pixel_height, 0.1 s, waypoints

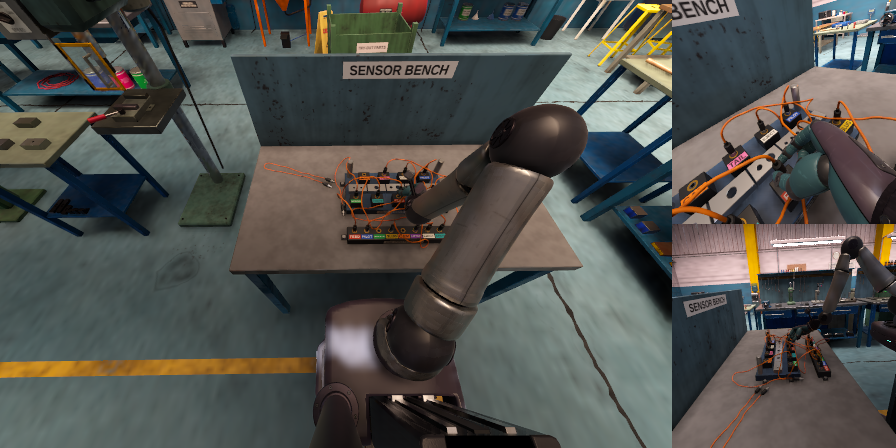R 255 656 576, -38 68 63, 86 1 51, 3, tips 14 34 124, 16 59 126, 7 45 64, -10 43 57, -22 42 51. Base. Head 0 57. Camera 763, 0 84 54, 100 0 0

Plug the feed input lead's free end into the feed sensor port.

R401189104505500509497t502508498i501493497m500500500r500500500l501498502 B500500500 E501500
